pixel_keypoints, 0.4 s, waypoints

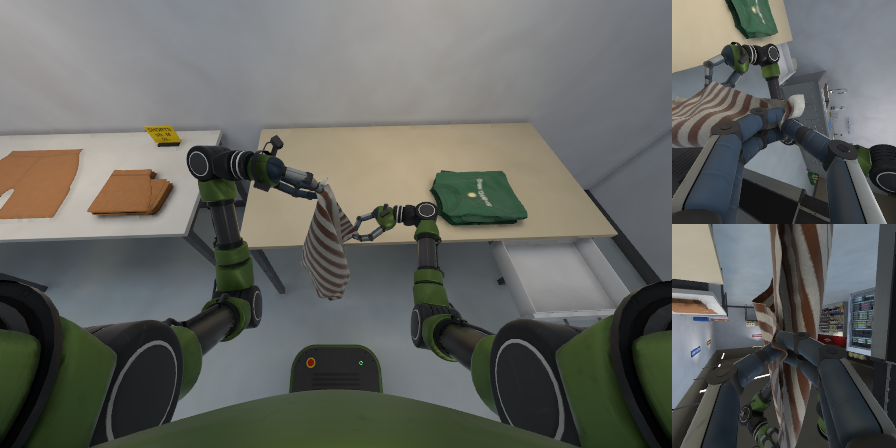R 69 38 806, -85 53 5, 47 78 -41, 0, tips 0 -10 144, 12 0 145, -12 3 146. L -42 -78 534, 88 29 38, 42 -12 -90, 0, tips 0 5 142, 12 -7 145, -12 -5 143. Base. Head 0 57. Camera 1714, 0 -54 -84

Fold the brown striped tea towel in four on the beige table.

R553485459521510481524517482t500528483i500480488m500477487 L410438515464456530461459528t500479487i500517491m500516492 E499500
